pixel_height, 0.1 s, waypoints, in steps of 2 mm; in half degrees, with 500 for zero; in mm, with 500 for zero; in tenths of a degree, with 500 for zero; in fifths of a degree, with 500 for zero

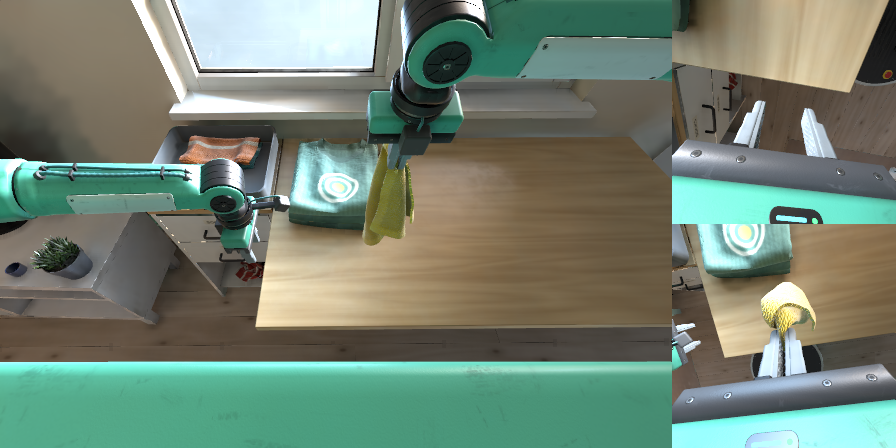R 97 312 348, 0 97 25, 100 0 1, 4. L -192 565 334, 0 100 1, 0 1 -100, 43. Base. Head 0 54. Camera 1460, 0 81 58, 100 0 0

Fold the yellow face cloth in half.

R395160573499500500496 L251247448499500500500 B500500500
